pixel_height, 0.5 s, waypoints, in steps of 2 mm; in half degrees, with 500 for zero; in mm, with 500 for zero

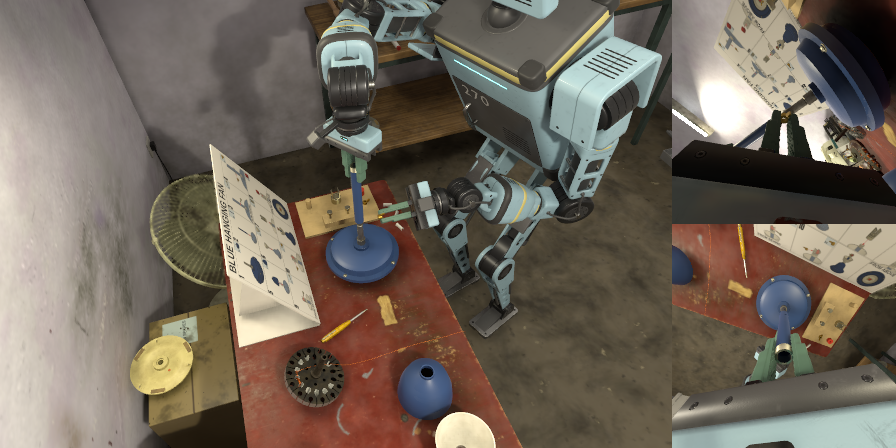R -19 672 756, 0 100 0, -76 0 64, 21. L 42 850 794, -97 0 -26, 20 62 -76, 11. Camera 1733, -7 74 67, 100 9 0

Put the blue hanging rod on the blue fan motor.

R354172531500500500479 L384221440590500525490
